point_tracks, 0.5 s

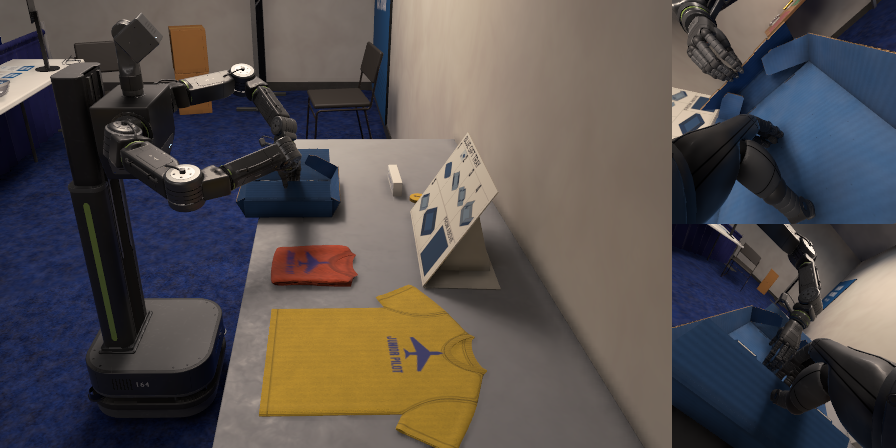R -153 -125 1764, -1 75 67, -2 -67 75, 11, tips 12 29 104, 18 53 106, 3 53 105, -11 53 103, -23 48 92. L -168 -127 1962, 1 90 44, -20 -43 88, 81, tips 13 8 102, 18 -89 104, 3 -90 105, -10 -90 102, -23 -88 86. Base. Camera 808, 1 -89 -46
0: (282.5, 148.8, 1.684)
1: (284.3, 185.0, 1.753)
2: (284.7, 178.7, 1.776)
3: (0.012, 0.029, 0.104)
4: (0.018, 0.053, 0.106)
5: (0.003, 0.053, 0.105)
6: (-0.011, 0.053, 0.103)
7: (-0.023, 0.048, 0.092)
10: (283.4, 151.3, 1.910)
11: (283.2, 179.8, 2.007)
12: (286.9, 190.9, 1.918)
13: (0.013, 0.008, 0.102)
14: (0.018, -0.089, 0.104)
15: (0.003, -0.090, 0.105)
16: (-0.010, -0.090, 0.102)
17: (-0.023, -0.088, 0.086)
base: (0.000, 0.000, 0.000)

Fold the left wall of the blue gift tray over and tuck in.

0: (283.0, 149.5, 1.691)
1: (284.7, 186.2, 1.756)
2: (285.1, 180.4, 1.779)
3: (0.012, 0.028, 0.104)
4: (0.018, 0.052, 0.106)
5: (0.003, 0.051, 0.105)
6: (-0.010, 0.051, 0.102)
10: (284.1, 154.9, 1.913)
11: (283.5, 183.0, 2.008)
12: (286.9, 193.8, 1.930)
13: (0.014, 0.006, 0.103)
15: (0.003, -0.084, 0.108)
